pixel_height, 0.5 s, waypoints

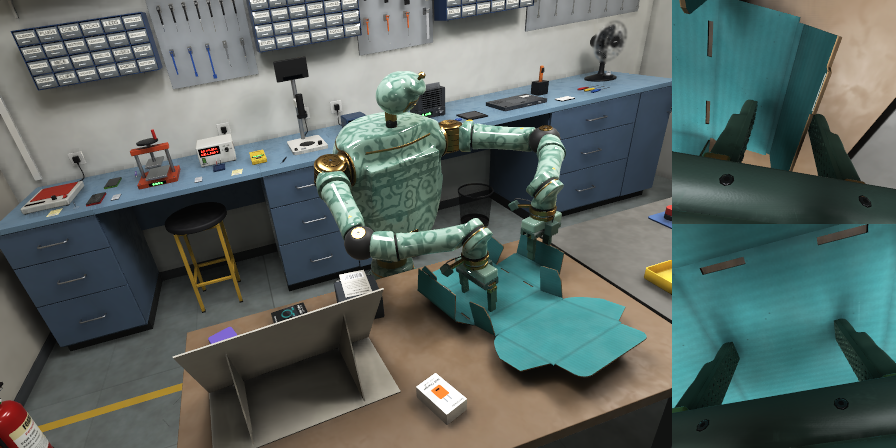R 296 769 919, 10 99 5, -46 0 89, 91. L 510 726 1042, 1 100 0, 89 -1 46, 50. Base. Camera 785, -6 47 88, 99 14 0

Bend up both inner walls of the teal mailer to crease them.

R477298009500500500499 L537251057500500500450
